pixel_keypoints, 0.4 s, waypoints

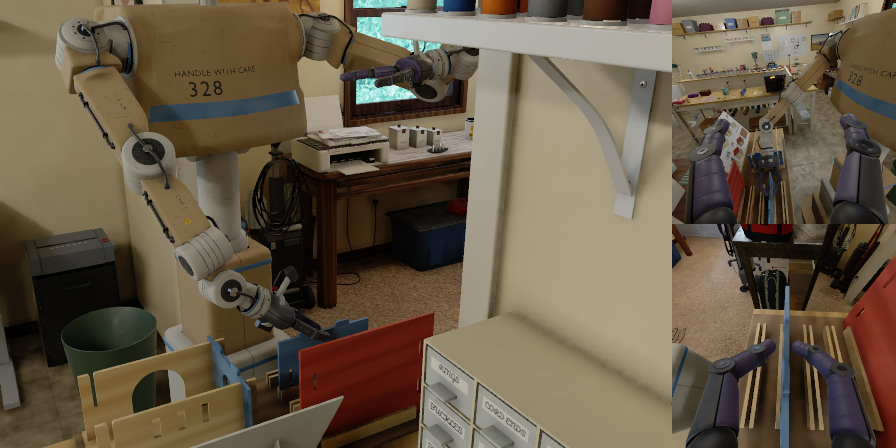R -34 208 1271, 70 42 58, 49 30 -82, 18, tips 0 -18 146, 0 17 146. L 53 -277 1249, -90 26 -34, -41 -27 87, 126, tips 0 75 146, 0 -74 147. Base. Camera 777, 0 -94 -35

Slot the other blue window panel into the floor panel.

R436626500478653497485663502t500505500i500496501 L579267500510280500544289500 B500500500
